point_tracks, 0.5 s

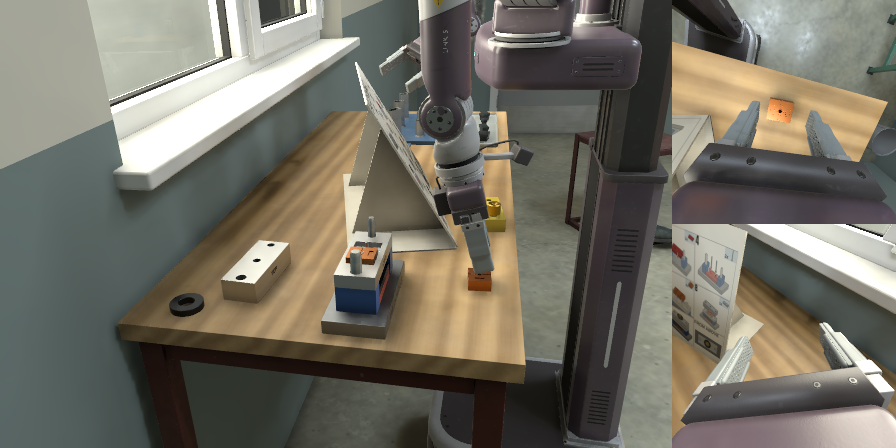R 153 -365 1439, -78 60 -16, -56 -57 61, 94. L 220 43 876, 31 88 35, -17 41 -90, 66. Base. Camera 471, -6 -91 -41
0: (432.9, 49.1, 1.458)
1: (411.1, 85.7, 1.405)
2: (382.5, 66.8, 1.474)
10: (462.1, 178.9, 0.833)
11: (482.0, 264.8, 0.837)
12: (478.6, 238.7, 0.914)
base: (0.000, 0.000, 0.000)

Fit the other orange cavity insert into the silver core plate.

0: (432.9, 49.2, 1.458)
1: (411.1, 85.7, 1.405)
2: (382.5, 66.8, 1.474)
10: (462.9, 185.4, 0.842)
11: (482.1, 270.5, 0.846)
12: (480.0, 244.3, 0.922)
